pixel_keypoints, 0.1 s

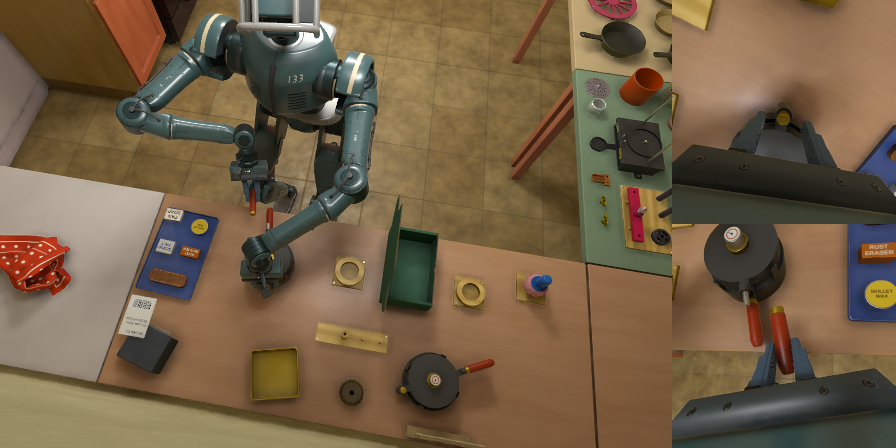R -267 -85 1382, 1 83 55, -100 4 -4, 21. L -207 178 1271, -2 52 86, -100 2 -4, 50. Base. Camera 1335, 3 -38 -92

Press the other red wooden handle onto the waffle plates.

R422412504429462503422462504 L425567518 B500500500
